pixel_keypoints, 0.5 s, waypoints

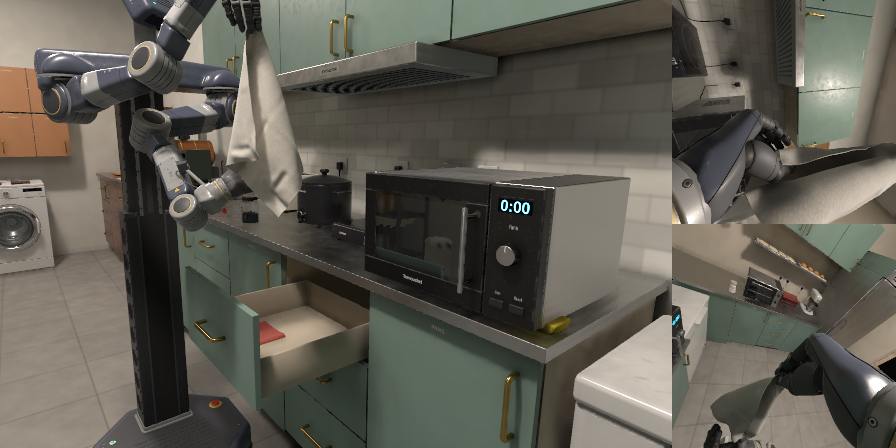R -164 -404 867, 20 98 7, 22 2 -98, 0, tips 13 42 125, 20 51 126, 4 51 127, -13 47 121, -27 49 109. L -152 -177 969, 66 -59 -47, -46 17 -87, 19, tips 15 -29 124, 21 -64 126, 4 -63 125, -12 -64 122, -28 -66 109. Camera 1271, 0 -98 -19

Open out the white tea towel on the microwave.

R407127500t505523490i500487495m501492496r500501501l500500500 L403433496430383504435383488t499491500i500511500m500510500r500510500l500510500
